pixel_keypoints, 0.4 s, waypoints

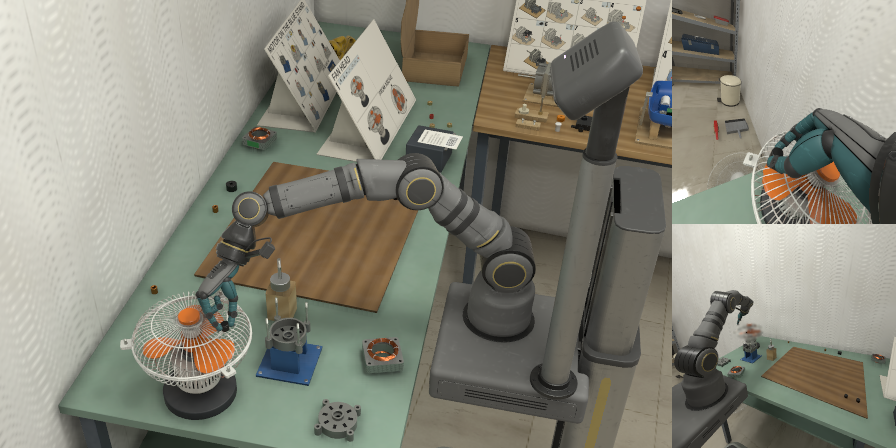R -208 183 1542, 21 95 23, -89 28 -36, 5, tips 13 26 104, 14 49 106, 5 38 53. Base. Camera 1297, -1 -81 -59

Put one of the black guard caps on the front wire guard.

R368587500389674500380680501t501510497i501490497m500500500 B500500500
